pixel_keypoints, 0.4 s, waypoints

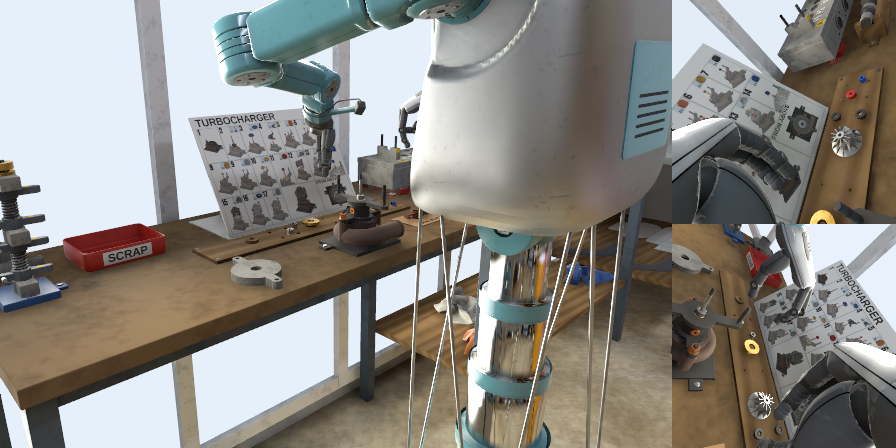R 192 -197 1321, 0 95 30, -100 -1 3, 11, tips 15 29 124, 15 65 125, 6 44 75. L -26 -129 1250, 0 95 30, 5 30 -95, 51, tips 15 -13 125, 24 -80 125, 7 -80 126. Base. Camera 406, 0 -95 -30

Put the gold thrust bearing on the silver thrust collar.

R580301500582377500572377500t500501500i500499500m500500499 L473392547473473545472460548t500501500i500500500m500500500 B500500500
